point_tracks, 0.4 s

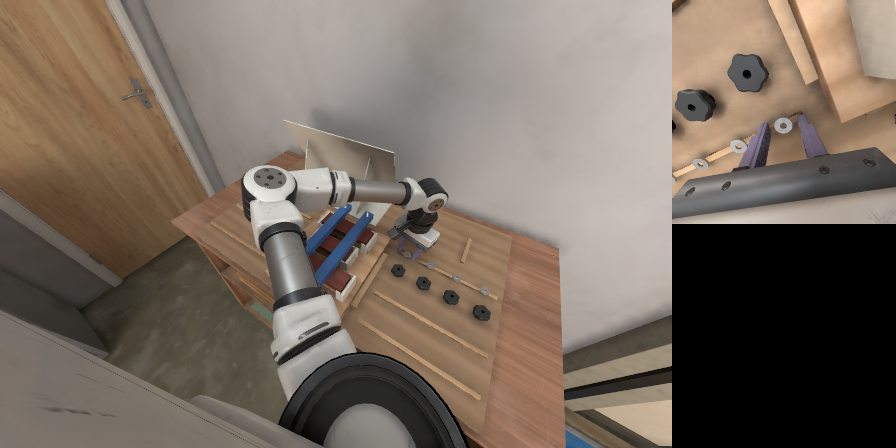R 221 88 689, 0 69 72, -66 -54 52, 39. Base. Camera 590, 0 -69 -72
0: (416.8, 224.7, 0.603)
1: (414.9, 257.4, 0.674)
2: (399.0, 245.9, 0.705)
base: (0.000, 0.000, 0.000)

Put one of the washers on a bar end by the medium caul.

0: (416.9, 224.7, 0.603)
1: (412.0, 255.2, 0.680)
2: (401.8, 247.8, 0.699)
